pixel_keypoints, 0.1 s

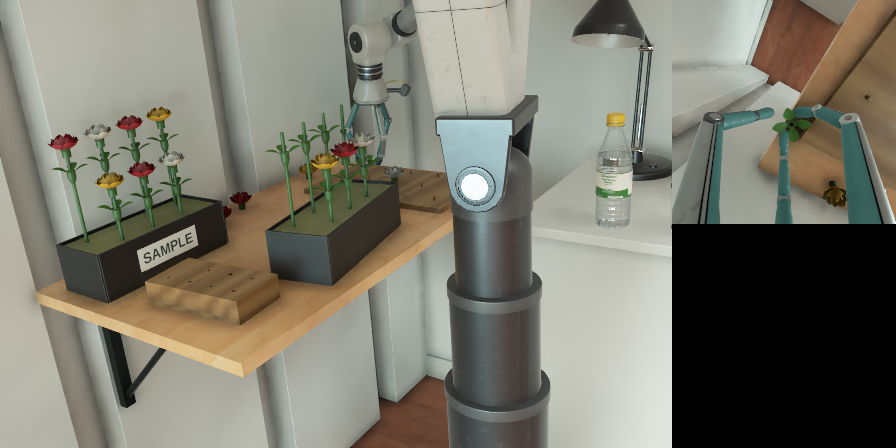R 93 -163 1792, 7 88 47, -62 41 -67, 34, tips 0 -23 199, 20 11 199, -20 12 199. Base. Camera 498, -10 -93 -35

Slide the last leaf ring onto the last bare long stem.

R534330500542395499531404501t500504500i496498500m504498500 B500500500
